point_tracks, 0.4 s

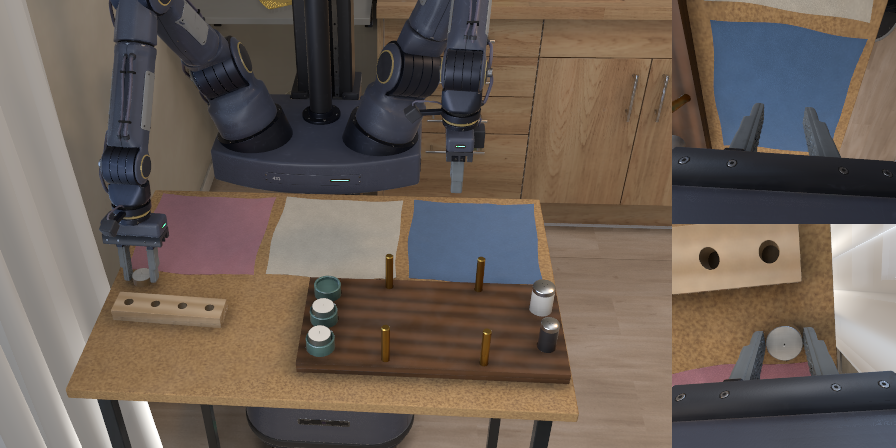R -367 94 1545, 1 88 47, -99 -6 13, 40. L 226 -85 1538, 3 79 61, 10 -61 79, 41. Base. Camera 1026, -3 -79 -61
0: (132.3, 216.2, 1.488)
1: (155.5, 273.8, 1.541)
2: (125.0, 271.6, 1.549)
10: (459.1, 122.3, 1.465)
11: (454.9, 168.7, 1.562)
12: (455.6, 187.1, 1.514)
base: (0.000, 0.000, 0.000)

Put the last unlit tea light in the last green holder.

0: (132.1, 215.1, 1.487)
1: (153.8, 272.6, 1.540)
2: (126.4, 270.6, 1.547)
10: (459.0, 122.2, 1.465)
11: (454.8, 168.6, 1.563)
12: (455.5, 187.0, 1.514)
